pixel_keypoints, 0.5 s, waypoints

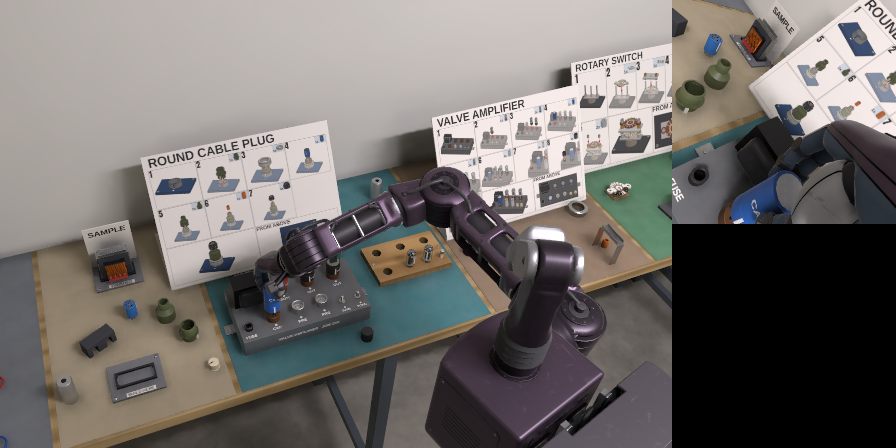R -128 133 1350, -2 74 67, -67 -51 54, 24, tips 13 20 104, 21 57 105, 4 57 105, -9 34 48, -18 34 44. Base. Camera 1162, 4 -72 -69

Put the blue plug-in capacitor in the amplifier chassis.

R433541506440610509431598503t503529489i498485495m500487494r500500500l500500500 B500500500
